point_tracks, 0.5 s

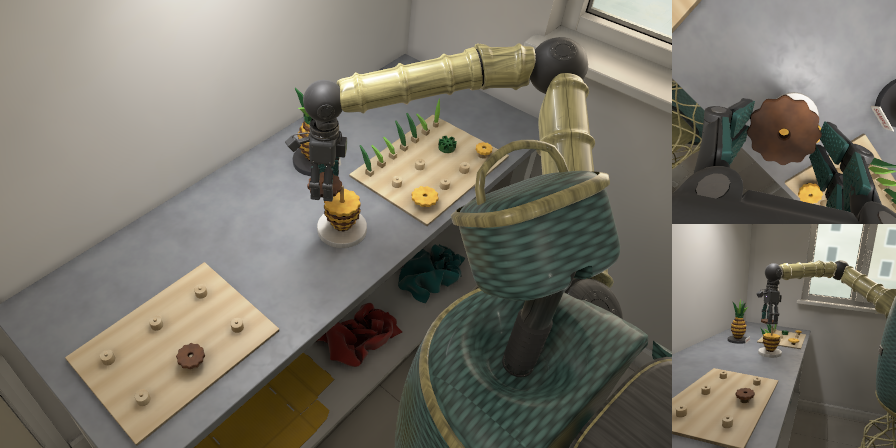R -26 -98 1490, 0 69 72, 15 -71 68, 78. Base. Camera 1997, -1 -68 -73
0: (323.5, 141.4, 1.403)
1: (320.5, 195.7, 1.456)
2: (327.4, 167.8, 1.524)
base: (0.000, 0.000, 0.000)

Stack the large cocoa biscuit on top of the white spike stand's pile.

0: (341.3, 134.4, 1.424)
1: (337.5, 187.7, 1.478)
2: (344.0, 161.1, 1.543)
